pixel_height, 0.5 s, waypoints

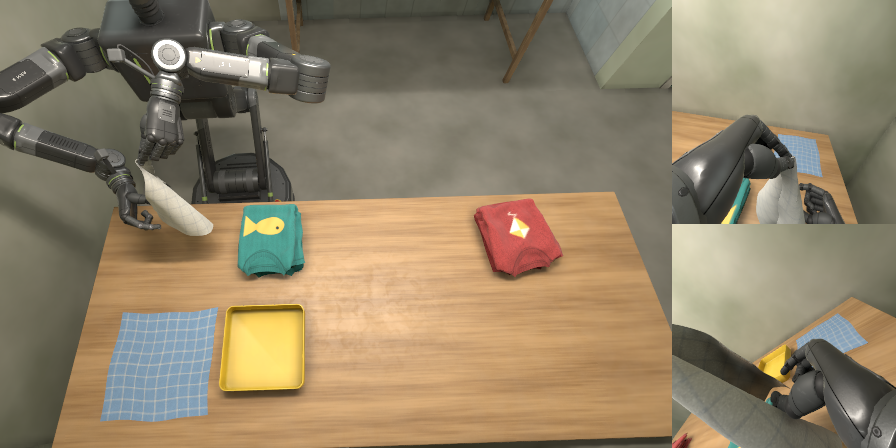R -479 865 421, 94 21 -26, -27 1 -96, 16, tips 15 25 124, 15 69 126, 6 43 74, -10 40 66, -21 39 59. L -432 658 465, -57 70 -43, -45 17 88, 0, tips 15 -41 125, 17 -51 125, 7 -45 63, -10 -43 56, -22 -42 51. Base. Camera 1074, -1 91 42, 100 1 0

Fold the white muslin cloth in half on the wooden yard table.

R160218209500500500501t500499500i500500500m500500500r500500500l500500500 L142158417500500500500t502474489i505523489m500500500r500500500l501501500 B500500500
